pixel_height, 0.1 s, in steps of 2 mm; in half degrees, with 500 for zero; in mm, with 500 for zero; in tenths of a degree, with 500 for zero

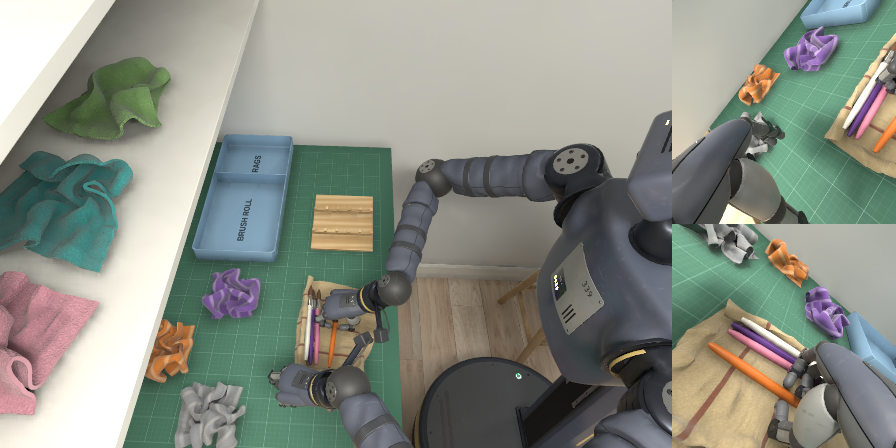R -1 1060 533, -12 99 2, -99 -12 11, 7, tips 17 31 107, 18 63 108, 6 43 74, -10 41 66, -21 39 60. L -64 965 341, 0 100 0, 89 0 -46, 96, tips 15 12 123, 24 -106 124, 7 -106 125, -10 -40 66, -21 -39 60. Base. Camera 1840, 0 78 63, 100 0 0

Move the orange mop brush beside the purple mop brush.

R335327390499500498501t500499499i500500500m500500499r500500500l500500500 L303392438t500500500i500500500m500500500r500500500l501500499 B500500500
